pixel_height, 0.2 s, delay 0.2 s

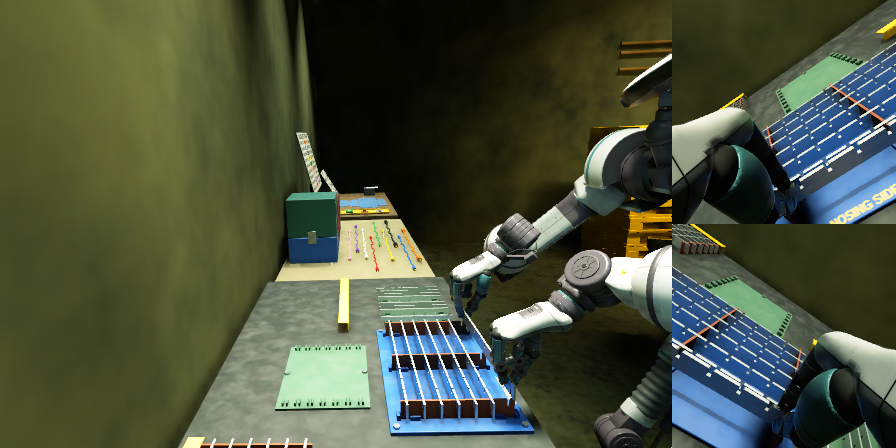R 331 483 1100, -12 99 1, -99 -12 3, 0, tips 21 51 152, 25 68 155, 9 56 79. L 322 482 776, -12 99 0, 99 12 -3, 0, tips 21 -49 152, 25 -66 155, 8 -56 78. Base. Camera 558, -1 20 98, 100 4 0

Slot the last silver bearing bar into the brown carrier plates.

R464310076500500500500t505535483i508463481m500500500 L508376076500500500500t505465483i508536480m500500500 B500500500
